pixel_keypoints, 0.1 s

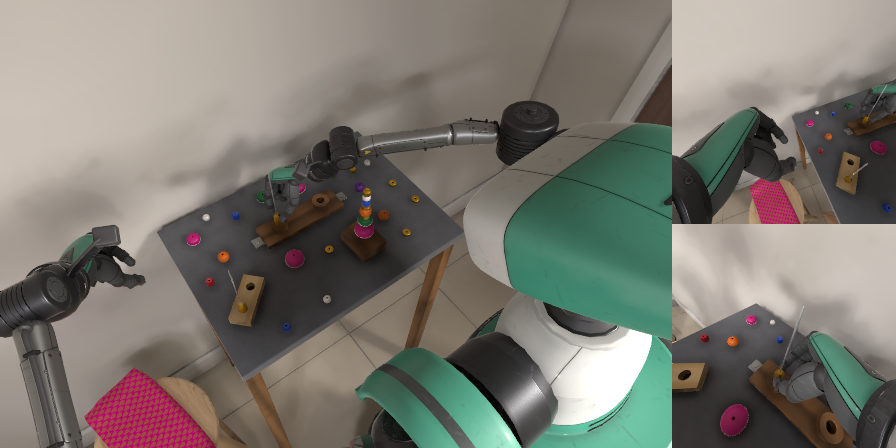R -124 -23 989, -22 82 53, -82 -45 35, 4, tips 15 32 124, 16 59 125, 6 44 64, -10 41 58, -22 41 52. L -315 71 721, 34 33 88, 59 66 -47, 13, tips 15 -27 124, 15 -66 125, 6 -44 74, -10 -40 66, -22 -39 59. Base. Camera 841, -1 -59 -81

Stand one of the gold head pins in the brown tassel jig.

R450412506444489507439484504t500507499i501493498m500500500r500500500l501500500 Lt500500500i499500500m500500500l500500500 B500500500
